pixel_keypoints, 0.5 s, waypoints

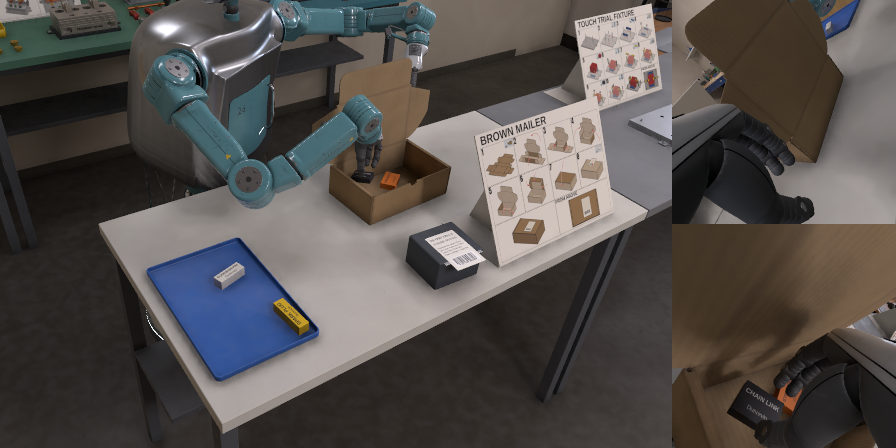R 74 -140 1554, -5 80 60, 39 -54 74, 38, tips 15 22 124, 21 74 125, 4 76 125. L 198 -364 1759, -7 89 45, 8 -45 89, 36, tips 15 -21 125, 21 -72 126, 4 -72 125. Base. Camera 905, 6 -80 -60

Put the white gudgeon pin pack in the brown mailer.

R514344449500426441518398461t500477500i500521501m500520500 L575241500569301502569311498t500500500i500500500m500500500 B500500500
